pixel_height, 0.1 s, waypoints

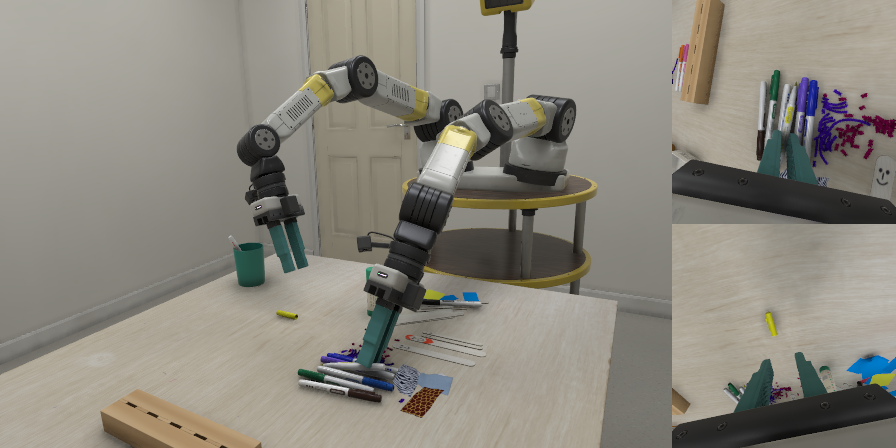R -100 313 935, 26 92 -29, 54 11 83, 33. L 34 392 682, -41 85 -34, 50 52 70, 11. Camera 424, -1 24 97, 100 5 0

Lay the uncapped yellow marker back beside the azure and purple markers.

R295263112500500500500 L368358033501500499503
